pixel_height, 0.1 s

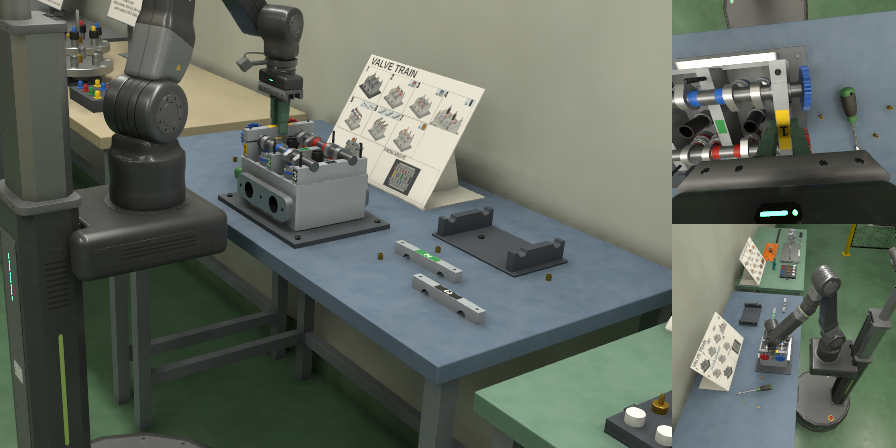R -96 525 1921, 1 100 0, -57 0 82, 18. Base. Camera 695, 2 36 93, 100 -5 0

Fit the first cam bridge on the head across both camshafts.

R279128167500500500482 B500500500
